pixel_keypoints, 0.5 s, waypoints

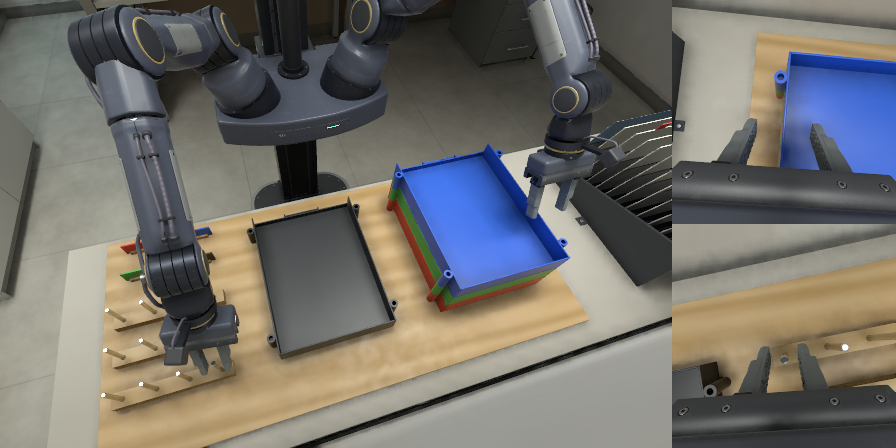R -215 251 623, 5 83 55, -99 13 -11, 30. L 430 -33 713, 9 82 56, -96 23 -17, 60. Base. Camera 749, 3 -52 -85

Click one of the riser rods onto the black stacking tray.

R362640501386706499374709504 L724392500 B500500500
